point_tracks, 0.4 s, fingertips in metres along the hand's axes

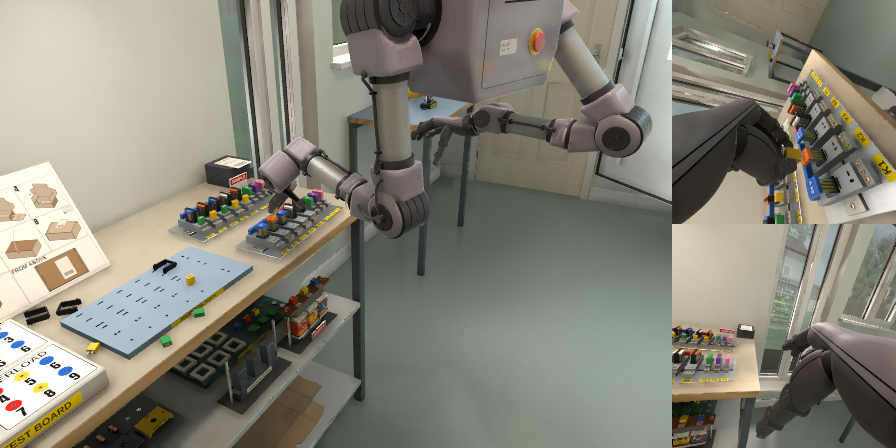R 254 -218 1444, -56 70 44, -46 -71 53, 96, tips 15 -12 123, 26 105 124, 5 106 125, -16 106 122, -40 102 103. L -164 -48 1340, -44 60 67, -37 55 -75, 4, tips 15 -31 124, 21 -58 126, 5 -43 114, -11 -40 66, -27 -38 59. Base. Camera 655, -3 -90 -44
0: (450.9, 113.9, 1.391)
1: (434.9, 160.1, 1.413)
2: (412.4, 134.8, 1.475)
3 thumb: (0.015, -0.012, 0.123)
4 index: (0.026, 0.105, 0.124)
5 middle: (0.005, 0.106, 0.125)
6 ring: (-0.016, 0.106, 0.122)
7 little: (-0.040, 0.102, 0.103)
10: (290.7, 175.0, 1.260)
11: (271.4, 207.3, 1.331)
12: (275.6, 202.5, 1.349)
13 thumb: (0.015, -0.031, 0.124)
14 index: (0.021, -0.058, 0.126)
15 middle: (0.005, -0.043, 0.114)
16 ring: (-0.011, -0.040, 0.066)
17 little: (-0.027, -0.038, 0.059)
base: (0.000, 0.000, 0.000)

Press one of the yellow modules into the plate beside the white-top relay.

0: (450.9, 114.0, 1.390)
1: (434.9, 160.2, 1.412)
2: (412.3, 134.9, 1.474)
10: (290.5, 175.1, 1.259)
11: (271.5, 207.0, 1.331)
12: (275.0, 203.0, 1.346)
13 thumb: (0.018, -0.046, 0.119)
14 index: (0.020, -0.044, 0.121)
15 middle: (0.005, -0.043, 0.113)
16 ring: (-0.012, -0.040, 0.066)
base: (0.026, -0.091, 0.052)
